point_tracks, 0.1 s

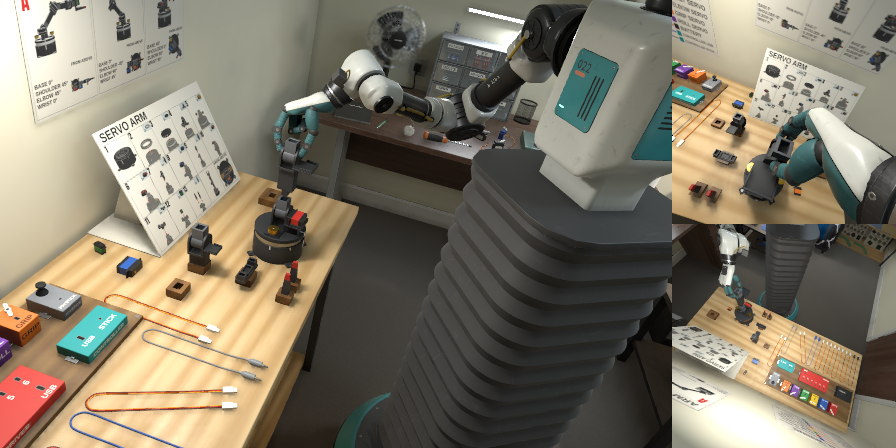R -98 -165 1094, -27 93 24, -93 -32 18, 32, tips 16 21 124, 25 68 126, 7 68 126, -10 43 56, -22 42 51. Base. Camera 758, 17 -82 -55
0: (304.5, 92.9, 1.065)
1: (301.2, 150.9, 1.089)
2: (279.5, 144.0, 1.098)
3: (0.016, 0.021, 0.124)
4: (0.025, 0.068, 0.126)
5: (0.007, 0.068, 0.126)
6: (-0.010, 0.043, 0.056)
7: (-0.022, 0.042, 0.051)
base: (0.000, 0.000, 0.000)

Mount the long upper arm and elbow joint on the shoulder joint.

0: (304.4, 93.2, 1.066)
1: (298.1, 150.2, 1.091)
2: (282.5, 145.2, 1.098)
3: (0.019, 0.054, 0.113)
4: (0.022, 0.051, 0.121)
5: (0.005, 0.052, 0.119)
6: (-0.011, 0.042, 0.056)
